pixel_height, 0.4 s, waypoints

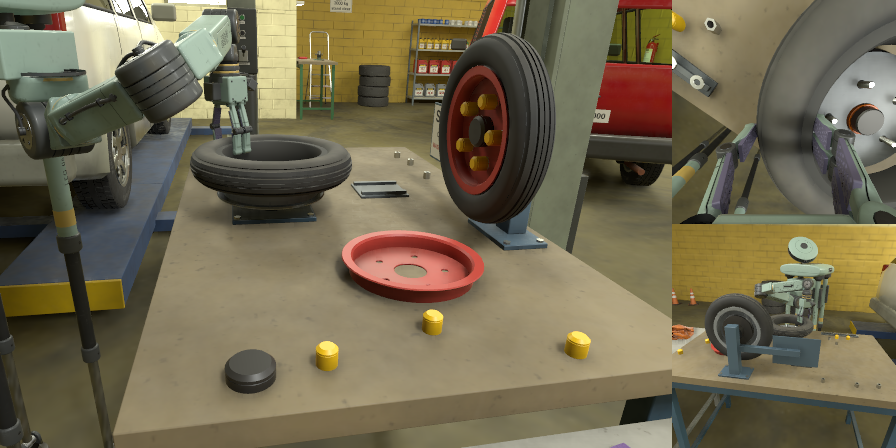R -232 233 1098, 3 100 -1, 78 -3 -62, 67. Base. Camera 357, 1 35 93, 100 -3 0

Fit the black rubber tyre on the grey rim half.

R228148112496500494487 B500500500
